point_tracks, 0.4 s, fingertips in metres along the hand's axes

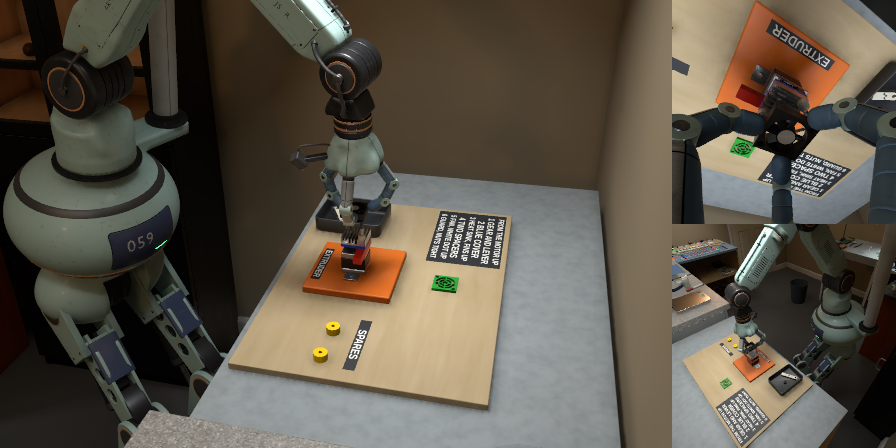R 34 -19 1208, 5 83 55, 27 -54 80, 40, tips 0 -26 133, 29 13 134, -24 11 132. Base. Camera 717, -3 -87 -49
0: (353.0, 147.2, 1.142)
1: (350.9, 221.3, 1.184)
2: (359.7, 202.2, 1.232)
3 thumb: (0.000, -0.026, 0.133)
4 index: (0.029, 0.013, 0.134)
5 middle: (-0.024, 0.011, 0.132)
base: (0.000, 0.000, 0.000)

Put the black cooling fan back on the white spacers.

0: (353.2, 150.3, 1.145)
1: (352.3, 221.7, 1.193)
2: (358.9, 207.2, 1.229)
3 thumb: (0.000, -0.023, 0.131)
4 index: (0.008, 0.008, 0.124)
5 middle: (-0.005, 0.008, 0.122)
